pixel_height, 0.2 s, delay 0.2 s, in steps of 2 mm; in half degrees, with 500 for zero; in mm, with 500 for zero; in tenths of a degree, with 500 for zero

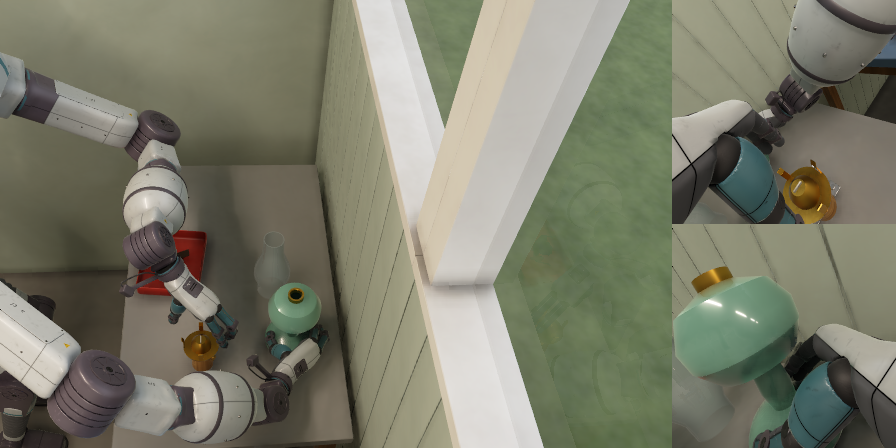R 45 1521 913, -22 49 84, 93 -14 33, 81, tips 30 8 154, 30 104 155, 9 116 154. L -170 1396 837, 0 100 0, -93 0 36, 112, tips 21 8 153, 30 -124 155, 6 -124 154. Base. Camera 2292, 8 76 64, 99 -10 0

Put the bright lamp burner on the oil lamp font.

R290334381499500501485t492504500i500500500m497493500 L200339424500501500485t500492500i500508500m500510500 B500500500
